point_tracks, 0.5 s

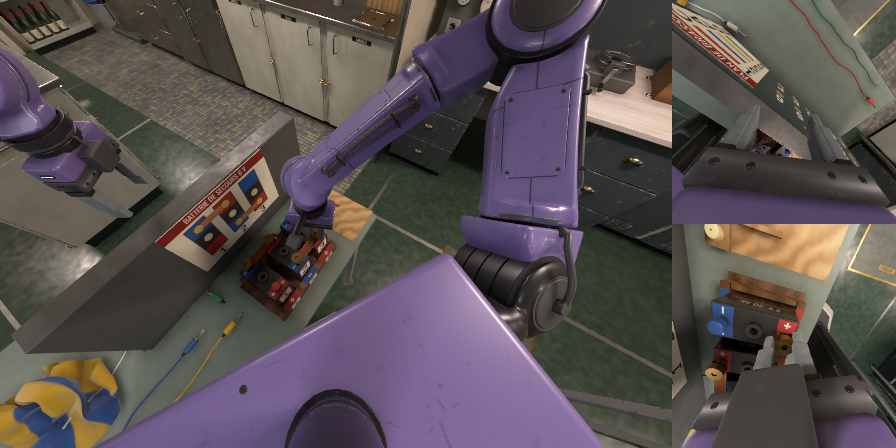R -52 22 577, 0 47 88, 99 11 -6, 25. L -384 -55 416, 0 47 88, 2 -88 47, 66. Base. Head -27 62. Camera 665, 0 -47 -88
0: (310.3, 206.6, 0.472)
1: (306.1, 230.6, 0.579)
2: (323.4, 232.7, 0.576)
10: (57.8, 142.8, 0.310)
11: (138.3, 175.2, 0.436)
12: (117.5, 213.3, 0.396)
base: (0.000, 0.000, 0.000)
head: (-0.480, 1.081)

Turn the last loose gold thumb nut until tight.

0: (310.6, 206.7, 0.471)
1: (309.4, 240.7, 0.565)
2: (320.3, 223.3, 0.589)
10: (58.1, 142.6, 0.310)
11: (138.5, 175.1, 0.436)
12: (117.7, 213.2, 0.396)
